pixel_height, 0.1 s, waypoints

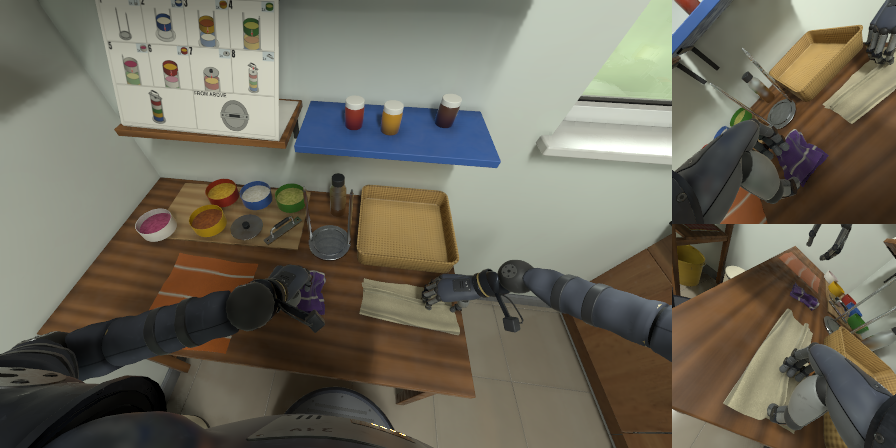R 294 721 269, 1 100 0, -98 1 19, 49, tips 15 15 124, 21 79 125, 4 79 125, -13 79 122, -28 81 110. L -86 600 247, 0 100 0, -33 0 -94, 42, tips 15 -18 125, 21 -75 126, 4 -76 126, -13 -76 122, -27 -78 110. Base. Head 8 52. Camera 751, 0 79 62, 100 0 0

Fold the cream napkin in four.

R439307021500500500499t500500500i500499500m500499500r500500500l500499500 L298297152500500500499t500500500i500499500m500500500r500500500l500500500 B500500499 E501500
